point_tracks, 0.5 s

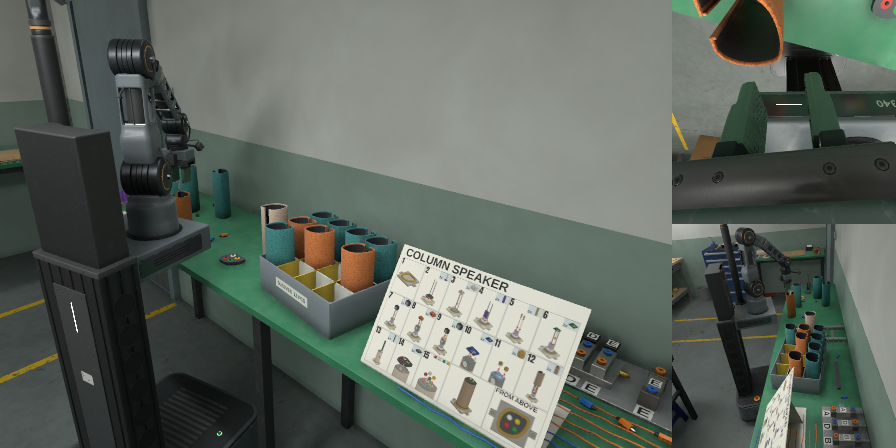R -537 -159 1587, -2 93 36, 95 13 -29, 34. Base. Camera 707, 2 -93 -36
0: (176.1, 142.7, 1.544)
1: (173.1, 176.4, 1.595)
2: (186.4, 178.0, 1.579)
base: (0.000, 0.000, 0.000)

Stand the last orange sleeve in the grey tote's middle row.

0: (182.4, 161.2, 1.592)
1: (179.1, 193.5, 1.642)
2: (192.3, 195.1, 1.627)
